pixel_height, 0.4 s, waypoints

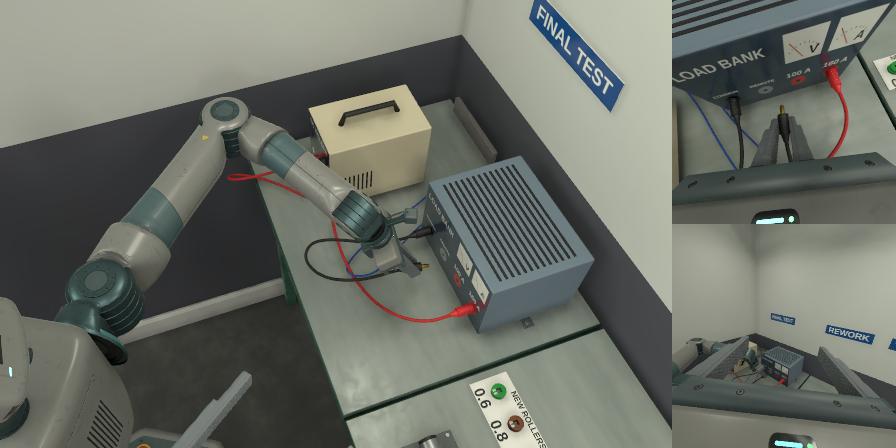R -55 668 223, 56 7 83, 82 7 -56, 128. L 151 1175 733, 48 87 10, 19 0 -98, 19. Base. Camera 1250, -1 81 59, 100 1 0

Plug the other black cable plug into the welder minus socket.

R291420582500500500500 L361232120500493501481 B500500500
